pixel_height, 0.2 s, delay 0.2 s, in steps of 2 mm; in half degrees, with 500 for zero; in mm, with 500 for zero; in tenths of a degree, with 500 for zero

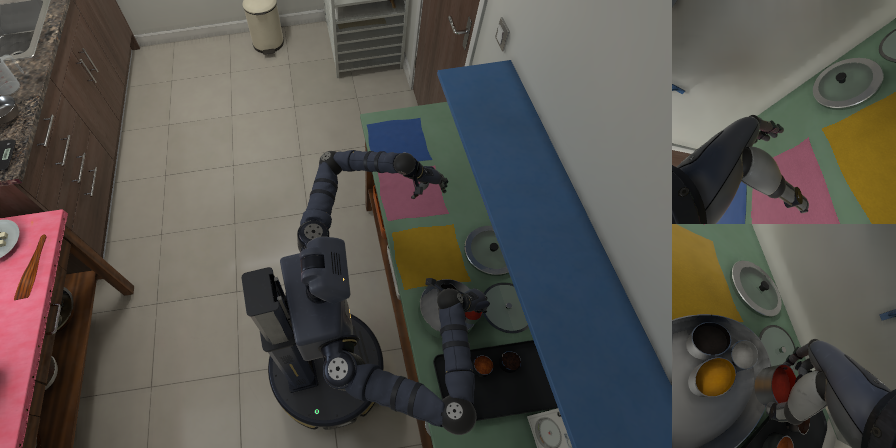R 363 1471 511, 16 96 -21, 78 0 62, 38, tips 15 10 125, 15 81 126, 6 45 63, -10 43 56, -22 41 51. L 264 1425 954, 0 100 0, -97 0 -23, 96, tips 15 12 123, 21 -106 124, 4 -106 125, -13 -107 122, -28 -104 102. Base. Camera 2378, -5 86 50, 100 6 0

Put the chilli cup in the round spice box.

R467310446501500501485t500514499i501486499m500500500r500499500l500500500 L428192476
